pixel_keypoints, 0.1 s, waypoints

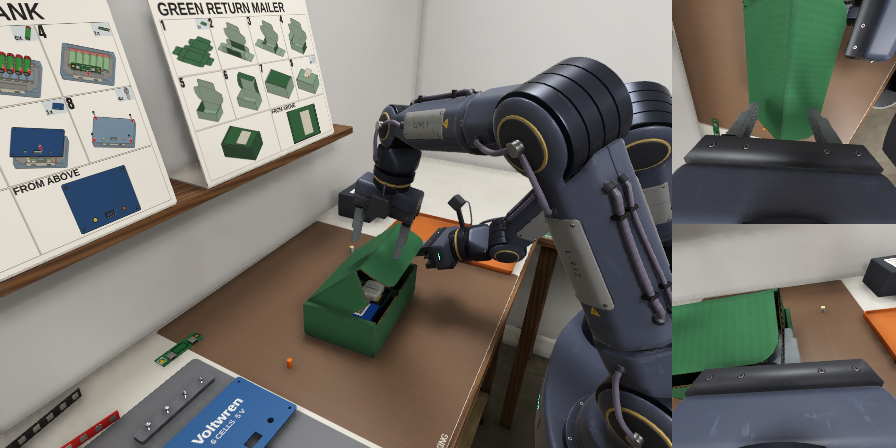R 140 58 966, -82 13 56, 49 -34 80, 2. L 75 35 824, -16 84 52, 88 36 -32, 72. Base. Camera 593, 0 -89 -45

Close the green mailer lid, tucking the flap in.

R615529500561541503564538498 L553460517561558514517530515 B500500499
